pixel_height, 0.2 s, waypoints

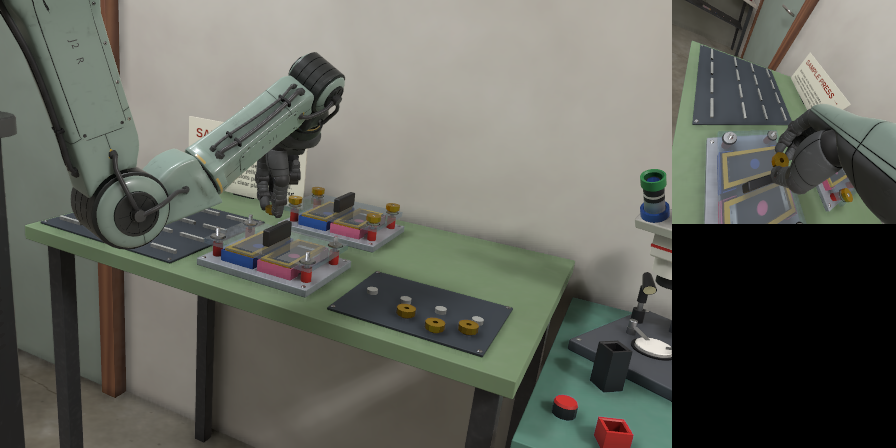R -83 325 1087, 0 100 1, -35 0 94, 21, tips 20 36 148, 31 76 150, 8 76 150, -13 51 67. Camera 431, 3 31 95, 100 -8 0

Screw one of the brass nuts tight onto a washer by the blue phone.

R261198102501487500485t501512497i499494498m500495498r500499501
